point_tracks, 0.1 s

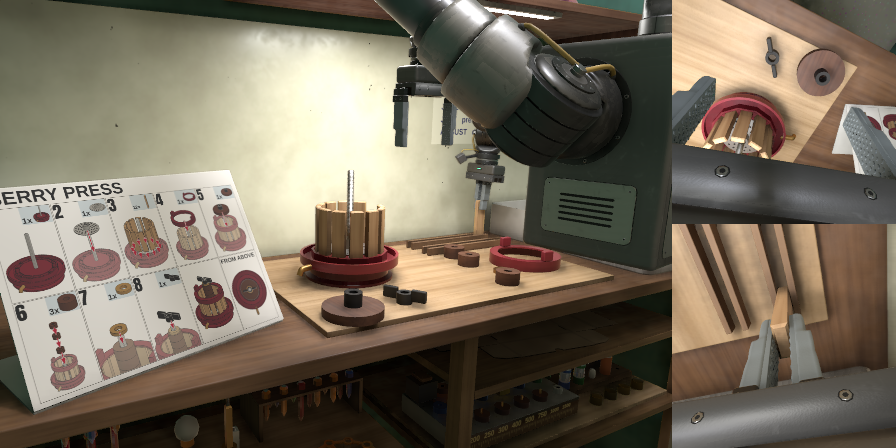R 426 -55 1552, -9 98 16, -45 -19 87, 11. L 156 -149 923, -1 98 20, -77 12 -62, 110. Base. Camera 1169, 2 -98 -20
0: (485.3, 163.5, 1.532)
1: (483.3, 205.1, 1.538)
2: (476.0, 203.4, 1.565)
10: (427.6, 67.1, 0.899)
11: (398.2, 138.8, 0.883)
12: (448.0, 137.6, 0.964)
base: (0.000, 0.000, 0.000)

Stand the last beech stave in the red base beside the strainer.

0: (485.2, 156.9, 1.526)
1: (481.9, 198.4, 1.537)
2: (477.2, 197.4, 1.555)
10: (427.7, 66.9, 0.899)
11: (414.3, 138.9, 0.884)
12: (433.3, 137.3, 0.962)
